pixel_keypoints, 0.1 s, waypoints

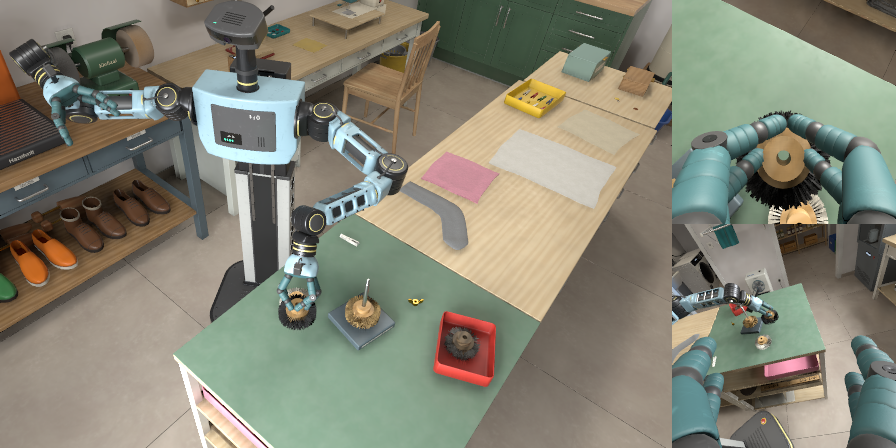R -592 -245 1162, 68 73 -6, -69 62 -37, 112, tips 19 -66 131, 19 66 131, -19 66 131, -19 -66 131. L -100 207 1222, -15 98 13, -98 -16 7, 0, tips 19 11 127, 19 -6 125, -19 -24 131, -19 24 131. Base. Camera 1158, 7 -73 -68

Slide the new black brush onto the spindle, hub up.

R223295500279326500231370500 L497511481494582481500582483t500500500i500500500m500520493r500480493 B500500500
